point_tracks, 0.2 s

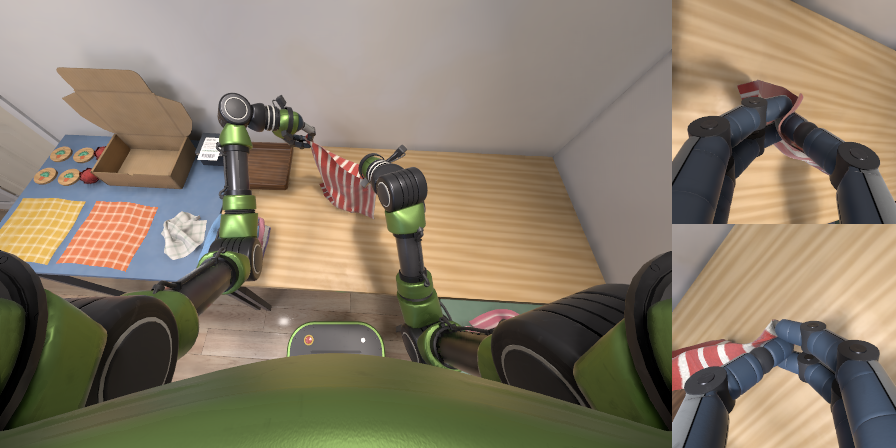R 115 -130 713, 18 -6 98, 70 71 -8, 0, tips 0 -2 143, 12 2 146, -12 -1 144. L -86 -255 777, 41 9 91, 90 -21 -38, 0, tips 0 2 145, 12 -3 146, -12 -4 148. Base. Head 0 63. Camera 829, 0 -45 -89
0: (375.1, 170.7, 0.595)
1: (373.5, 174.3, 0.714)
2: (378.5, 179.3, 0.712)
3: (0.000, -0.002, 0.143)
4: (0.012, 0.002, 0.146)
5: (-0.012, -0.001, 0.144)
10: (283.9, 122.0, 0.669)
11: (309.8, 138.8, 0.774)
12: (304.3, 141.0, 0.781)
13: (0.000, 0.002, 0.145)
14: (0.012, -0.003, 0.146)
15: (-0.012, -0.004, 0.148)
base: (0.000, 0.000, 0.000)
head: (0.001, 1.099)

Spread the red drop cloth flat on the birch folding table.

0: (381.3, 168.0, 0.631)
1: (377.9, 173.1, 0.750)
2: (382.7, 177.9, 0.748)
3: (0.000, 0.021, 0.128)
4: (0.012, -0.020, 0.133)
5: (-0.012, -0.019, 0.133)
10: (294.1, 121.9, 0.704)
11: (316.8, 139.1, 0.810)
12: (311.3, 141.2, 0.817)
13: (0.000, -0.027, 0.126)
14: (0.012, 0.019, 0.133)
15: (-0.012, 0.021, 0.133)
